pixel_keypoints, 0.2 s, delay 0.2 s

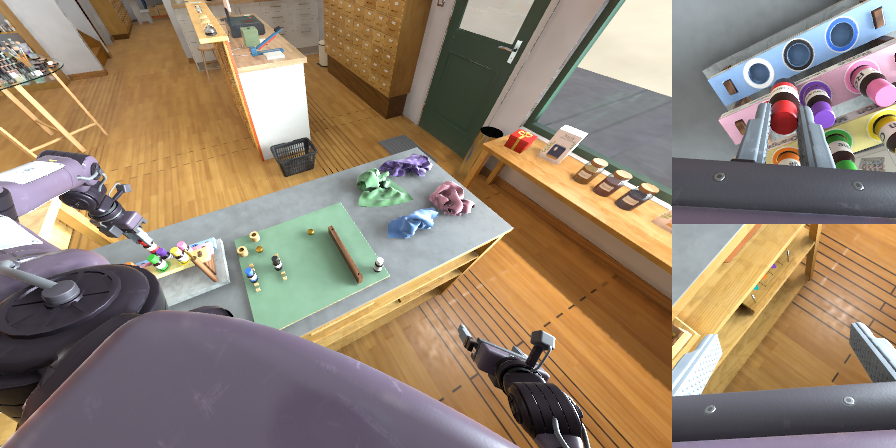R 369 283 542, 26 0 96, 91 32 -25, 110. L -618 51 715, 0 61 79, 100 6 -5, 22. Base. Camera 795, 0 -61 -79

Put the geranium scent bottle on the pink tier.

R675721499 L264511470300545475294544473 B500500500
